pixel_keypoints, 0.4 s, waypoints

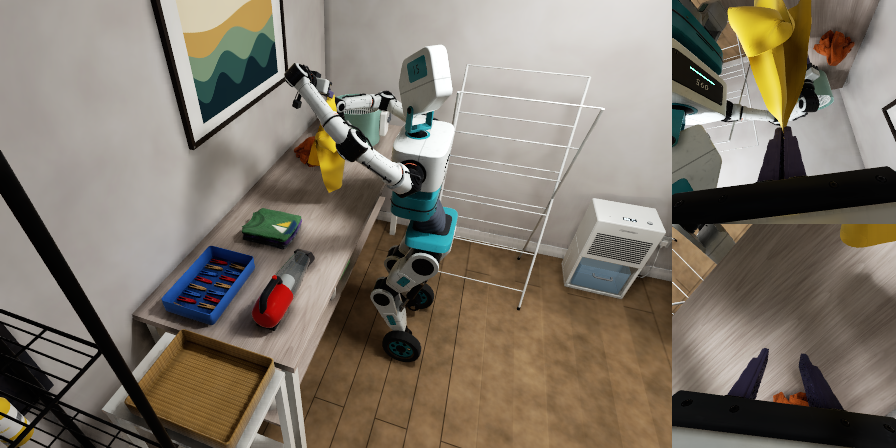R 8 -346 2004, 1 78 62, -95 21 -24, 52. L -26 -504 1554, 41 -5 91, -88 -29 38, 3. Base. Camera 1111, 0 -78 -62

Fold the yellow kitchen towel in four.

R500363500 L480309527492319524495319527 B500500500
